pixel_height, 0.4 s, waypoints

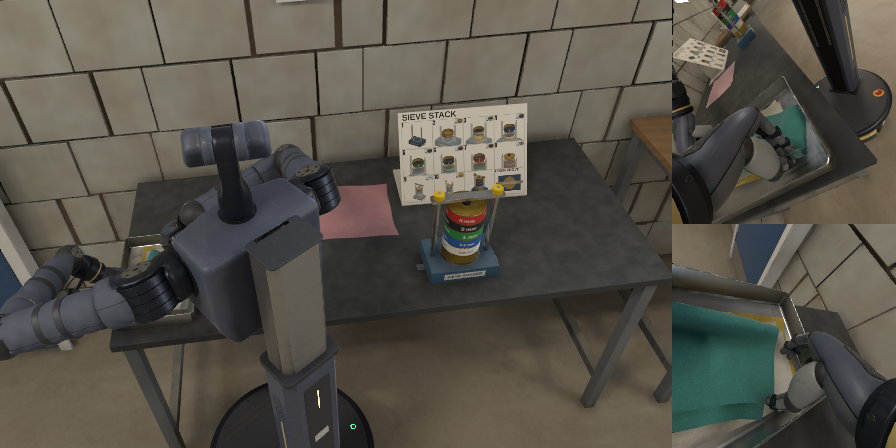R -521 1303 1259, 1 100 -1, -82 1 57, 67, tips 15 5 124, 24 88 125, 7 86 125, -10 40 66, -21 39 60. L -603 1284 1039, 2 100 1, -99 2 -14, 0, tips 15 -28 123, 20 -44 123, 5 -42 123, -10 -43 56, -22 -42 51. Base. Camera 1324, -2 69 72, 100 3 0

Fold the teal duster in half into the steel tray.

R177252019500500500501t500501501i500502500m500502500r500500499l500500500 L131304041t502481494i499508496m499506496r500500500l500500500 B500500500
